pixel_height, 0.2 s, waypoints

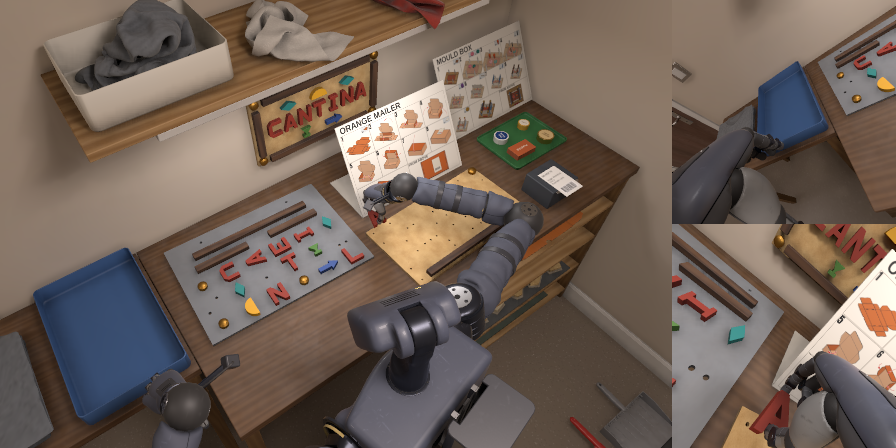R 82 1170 1023, 0 100 -1, -55 1 83, 24, tips 15 19 125, 14 73 126, 6 44 64, -10 41 58, -22 41 52. L -324 994 385, 0 100 0, 74 0 -67, 96, tips 15 12 123, 21 -106 124, 4 -106 125, -13 -107 122, -28 -104 102. Base. Camera 1246, -2 76 65, 100 3 0

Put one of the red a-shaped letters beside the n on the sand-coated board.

R405205077501504499485t501517497i503484497m500501499r499503498l500501499 L185402252500500500500 B500500500
